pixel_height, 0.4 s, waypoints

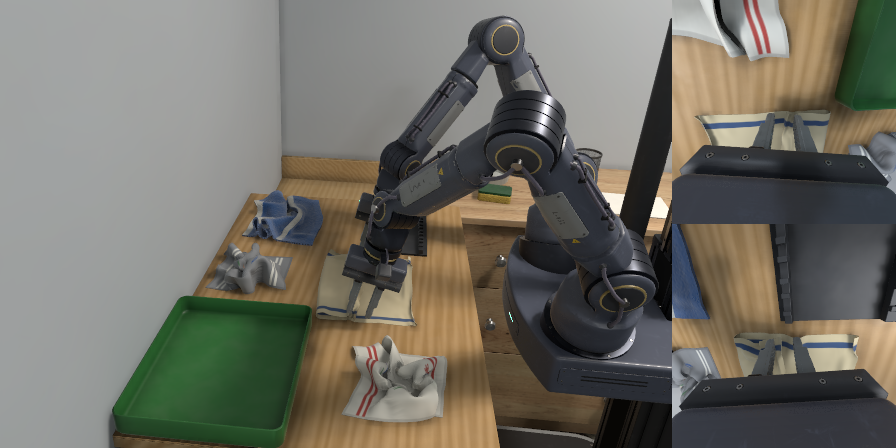R 92 678 1208, -25 97 4, 96 25 -13, 26. L 62 677 970, -25 97 3, -96 -25 13, 26. Base. Camera 706, 1 46 89, 100 -2 0

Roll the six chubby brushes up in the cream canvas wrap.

R392241053497500478500 L386297053497500477500 B500500500
